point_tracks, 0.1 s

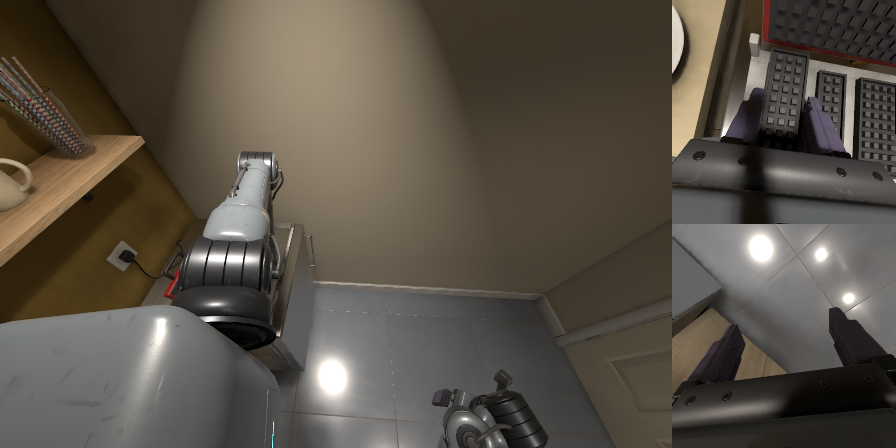R 294 457 539, -1 62 79, 84 44 -33, 94. L -406 277 797, -69 44 58, 7 -76 65, 45. Base. Head 83 50. Camera 879, 0 -65 -76
0: (483.5, 416.0, 0.445)
1: (433.8, 396.6, 0.558)
2: (482.1, 430.8, 0.520)
10: (235.2, 292.3, 0.727)
11: (224.3, 292.1, 0.818)
12: (217.0, 310.2, 0.775)
base: (0.000, 0.000, 0.000)
head: (1.451, 0.865)

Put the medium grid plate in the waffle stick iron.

0: (483.4, 415.9, 0.445)
1: (433.8, 396.6, 0.558)
2: (482.0, 430.7, 0.520)
10: (235.7, 292.9, 0.730)
11: (224.5, 294.0, 0.818)
12: (218.5, 309.3, 0.782)
